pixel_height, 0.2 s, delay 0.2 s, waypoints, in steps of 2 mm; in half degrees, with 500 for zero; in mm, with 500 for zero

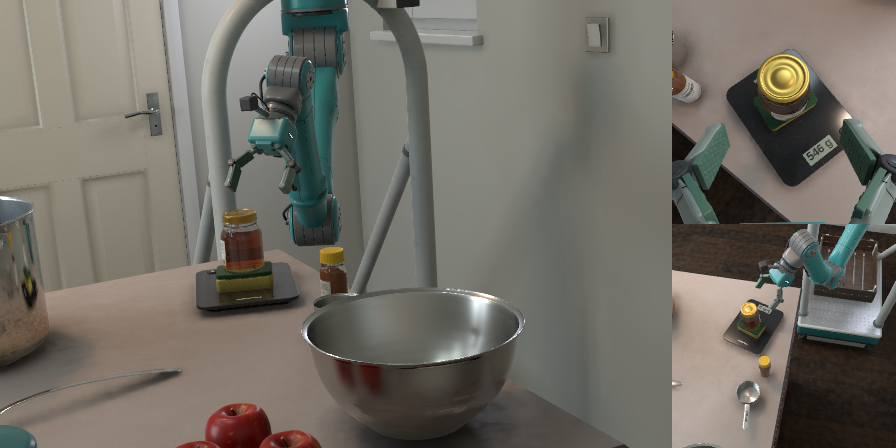R -163 354 1708, -29 76 -58, -90 0 44, 96. Camera 1436, -2 24 97, 100 7 0

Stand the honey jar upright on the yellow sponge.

R256187543502500499500
